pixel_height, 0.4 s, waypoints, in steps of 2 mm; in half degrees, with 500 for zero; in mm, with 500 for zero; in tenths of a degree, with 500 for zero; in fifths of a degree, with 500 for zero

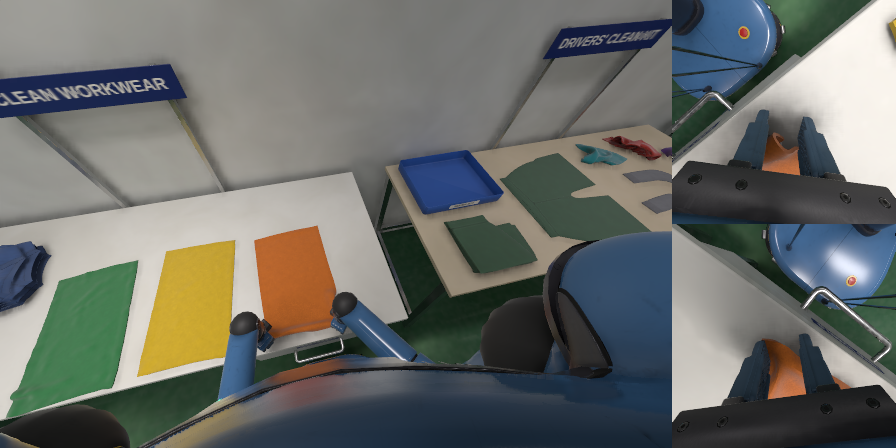R 26 915 198, 0 100 0, -51 0 -86, 35. L -250 916 141, 0 100 -1, -81 0 59, 34. Base. Head -12 55. Camera 1751, 0 82 57, 100 0 0

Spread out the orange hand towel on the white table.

R343323420500500500506 L263341421501500500506 B500500500
